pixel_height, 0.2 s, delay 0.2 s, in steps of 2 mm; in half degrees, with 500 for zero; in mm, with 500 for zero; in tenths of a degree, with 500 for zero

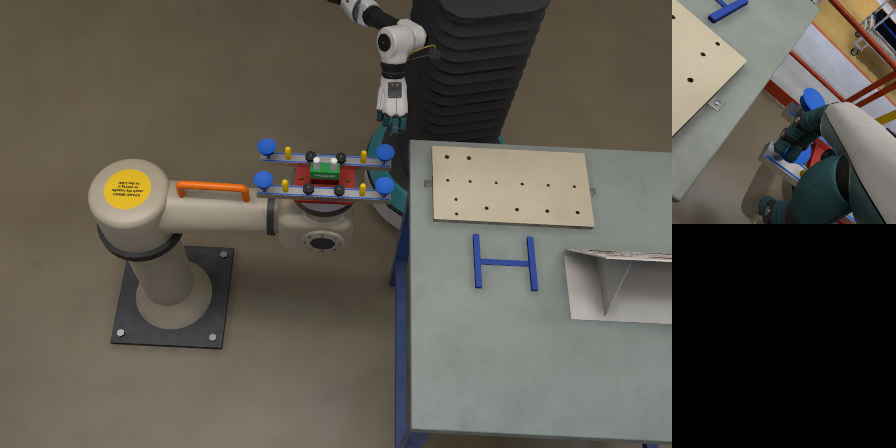R 191 1546 1130, 0 100 0, 2 0 -100, 43, tips 15 18 124, 23 76 125, 7 76 126, -10 40 66, -22 39 59. Base. Camera 2524, 2 88 47, 100 -2 0

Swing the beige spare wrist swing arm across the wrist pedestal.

R395123489500500500501t500500500i500500500m500500500r500500499l500500500 B499486501
